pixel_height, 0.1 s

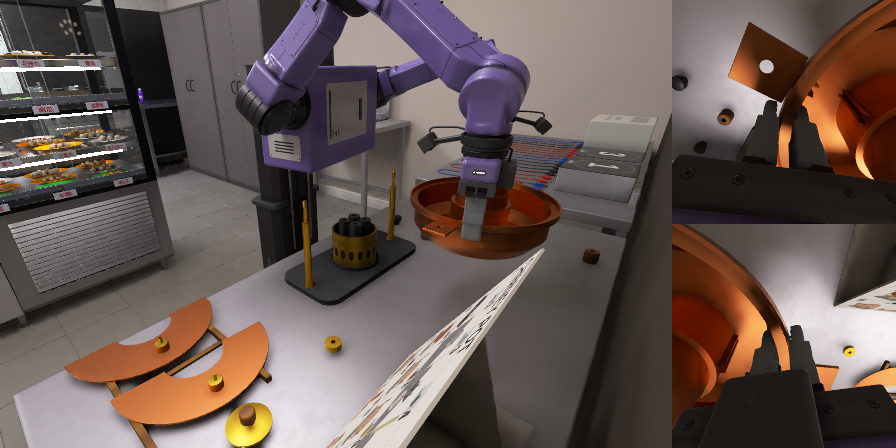R 216 244 506, 1 100 0, -44 1 -90, 15. L 325 245 729, 0 100 0, -43 0 -90, 16. Base. Camera 455, -1 41 91, 100 2 0

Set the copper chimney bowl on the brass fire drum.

R456207246499500501485 L473169246500501500484 B500500500
